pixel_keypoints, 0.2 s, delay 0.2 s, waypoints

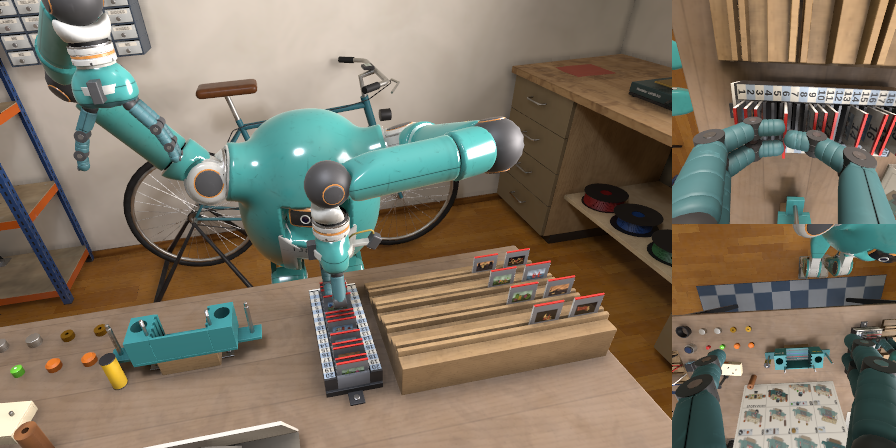R -341 -112 703, 6 83 55, 98 -14 10, 126, tips 0 -75 146, 12 74 147, -12 74 147. L 1 135 768, 6 83 55, 16 54 -83, 0, tips 0 9 129, 12 -7 130, -12 -7 130. Base. Camera 598, -6 -83 -55

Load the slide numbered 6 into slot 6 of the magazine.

R268288500 L495529499500616494499600503t500506500i500493500m500494500 B500500500
